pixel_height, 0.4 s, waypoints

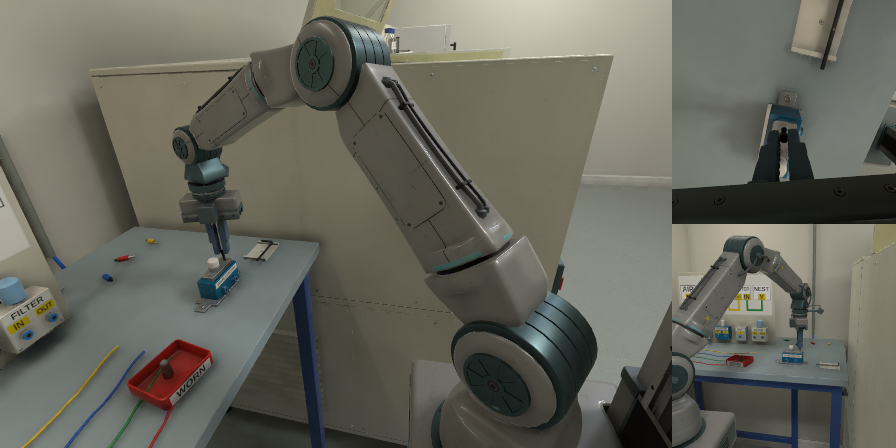R -263 367 659, 0 100 0, 100 0 4, 8. Base. Camera 453, -2 44 90, 100 5 0

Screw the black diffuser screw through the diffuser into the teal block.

R221249078500500500492 B500500500
